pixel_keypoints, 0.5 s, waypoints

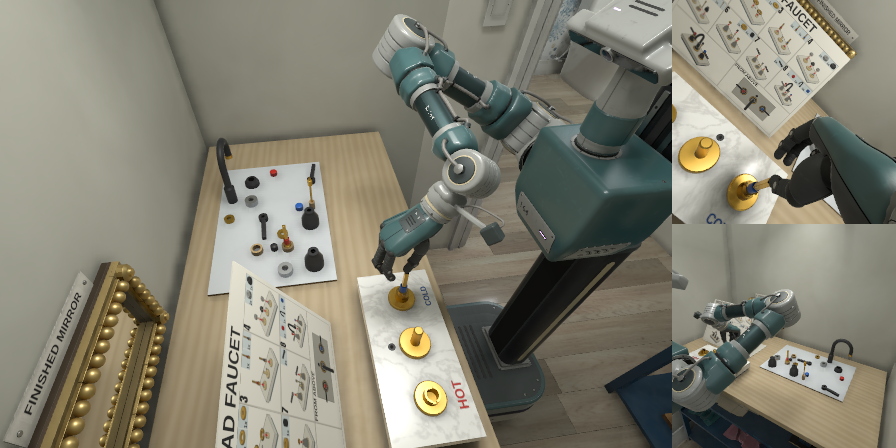R 121 88 661, 1 68 74, -96 22 -19, 19, tips 15 30 124, 24 65 126, 6 64 126, -10 40 66, -22 39 59. Base. Camera 717, -2 -67 -74

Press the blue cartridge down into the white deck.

R570515527571570524550578523t500499500i500500500m500500500r500500499l500500500 B500500500
